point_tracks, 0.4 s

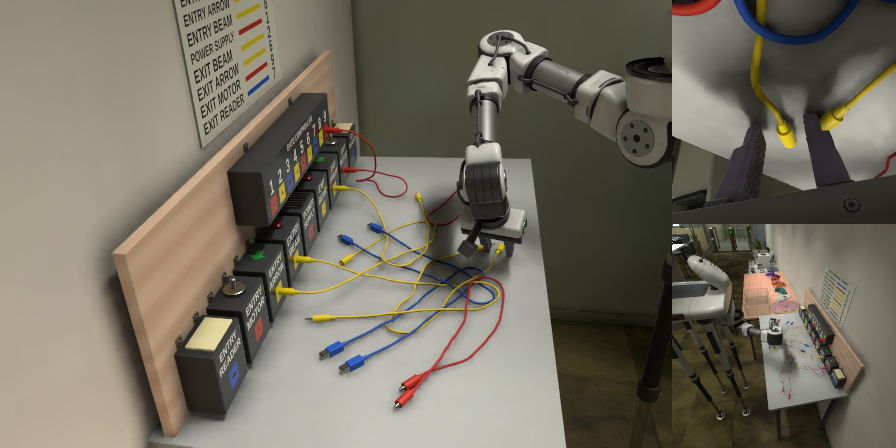R 320 47 1201, 32 52 79, -87 -17 46, 33. Base. Camera 643, -8 -88 -47
0: (490.5, 214.6, 1.105)
1: (511.1, 249.4, 1.189)
2: (484.5, 244.4, 1.213)
base: (0.000, 0.000, 0.000)

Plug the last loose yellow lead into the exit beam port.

0: (491.0, 210.9, 1.117)
1: (513.8, 247.7, 1.194)
2: (488.1, 241.8, 1.222)
